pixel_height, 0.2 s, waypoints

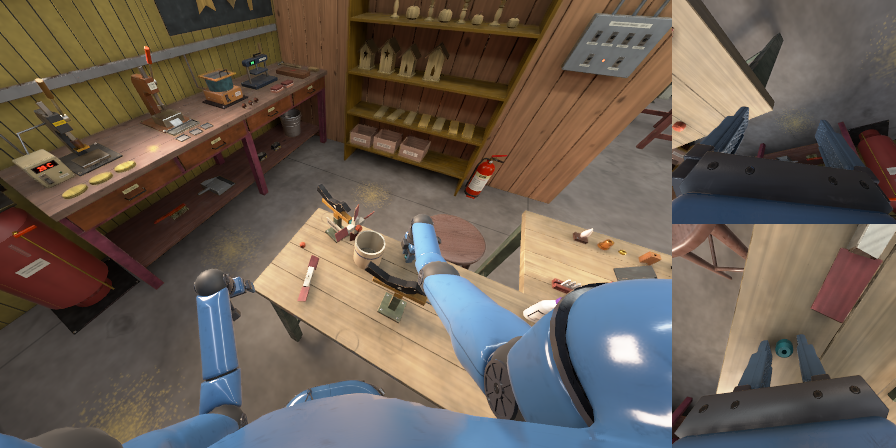R 323 862 547, 0 100 0, 6 0 -100, 37. L -351 767 330, -9 96 28, -93 2 -36, 94. Base. Camera 877, 0 76 65, 100 0 0

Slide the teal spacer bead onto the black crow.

R407255015500500500500 L236293111 B500500500
